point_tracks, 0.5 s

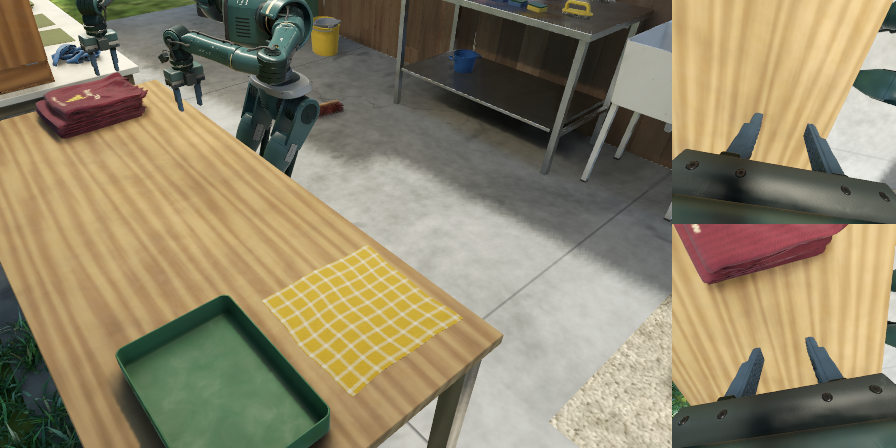R -779 -525 1721, -2 78 62, 76 -39 52, 55. L -463 -381 1609, 0 78 62, 76 -41 51, 55. Base. Camera 926, 0 -78 -62
0: (96.2, 32.5, 1.647)
1: (94.6, 70.9, 1.702)
2: (116.6, 65.9, 1.741)
10: (181.9, 66.3, 1.534)
11: (199.6, 99.8, 1.628)
12: (178.4, 106.6, 1.590)
base: (0.000, 0.000, 0.000)

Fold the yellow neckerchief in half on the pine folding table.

0: (96.2, 32.4, 1.647)
1: (94.6, 70.9, 1.702)
2: (116.6, 65.9, 1.741)
10: (181.8, 66.2, 1.534)
11: (199.6, 99.8, 1.628)
12: (178.4, 106.5, 1.590)
base: (0.000, 0.083, -0.002)
